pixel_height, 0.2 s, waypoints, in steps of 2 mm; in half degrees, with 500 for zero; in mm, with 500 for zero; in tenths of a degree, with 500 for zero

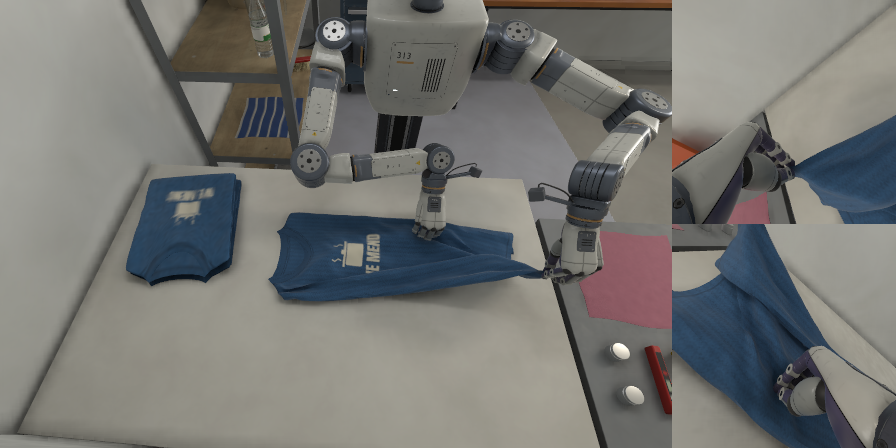R 249 823 492, 1 100 0, -8 0 -100, 0, tips 13 48 122, 22 50 125, 3 47 124, -12 46 122, -28 49 109. L 458 694 308, 0 100 0, 7 0 100, 0, tips 15 -39 125, 22 -51 126, 3 -48 126, -12 -47 122, -28 -49 109. Base. Camera 1641, -2 84 54, 100 2 0

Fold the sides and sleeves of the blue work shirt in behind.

R429233406501500500500t507530481i497479489m502490494r500500500l500500500 L551275473t501491497i499505498m501503498l500500500 B500500500
